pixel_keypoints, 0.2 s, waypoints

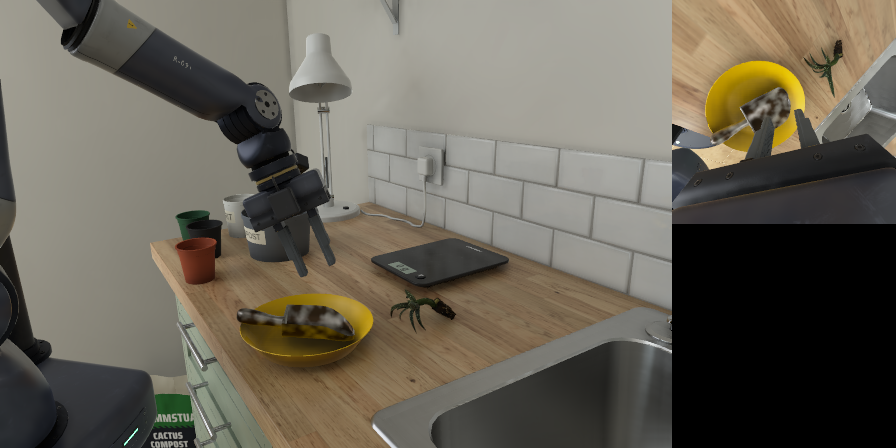R -29 54 740, 40 91 13, 92 -38 -11, 32. Camera 377, -5 -96 -28

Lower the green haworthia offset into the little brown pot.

R464436492479559512511547494
